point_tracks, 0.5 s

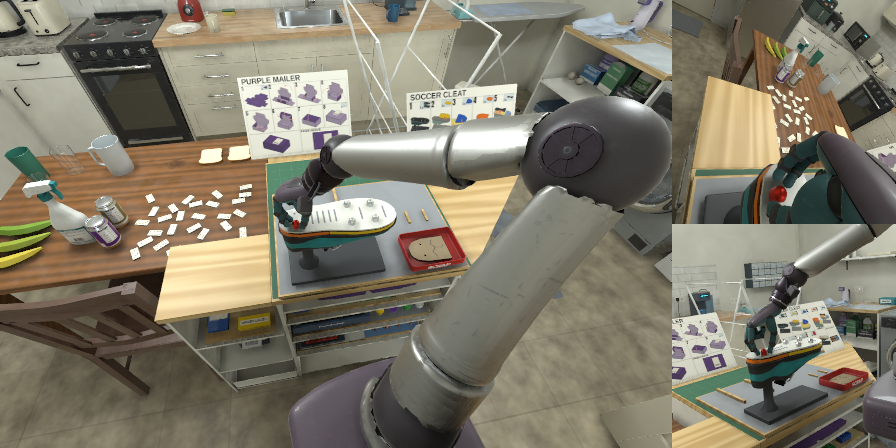R -97 -4 716, 1 66 75, -92 -28 26, 21, tips 15 29 124, 24 65 126, 6 65 125, -10 40 66, -21 39 59. Base. Camera 770, 0 -65 -76
0: (287.1, 182.5, 0.626)
1: (301.6, 223.7, 0.710)
2: (286.1, 218.8, 0.721)
3: (0.015, 0.029, 0.124)
4: (0.024, 0.065, 0.126)
5: (0.006, 0.065, 0.125)
6: (-0.010, 0.040, 0.066)
7: (-0.021, 0.039, 0.059)
base: (0.000, 0.000, 0.000)

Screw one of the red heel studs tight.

0: (288.4, 182.1, 0.626)
1: (301.1, 215.9, 0.727)
2: (287.7, 225.5, 0.707)
3: (0.015, 0.029, 0.125)
4: (0.023, 0.065, 0.126)
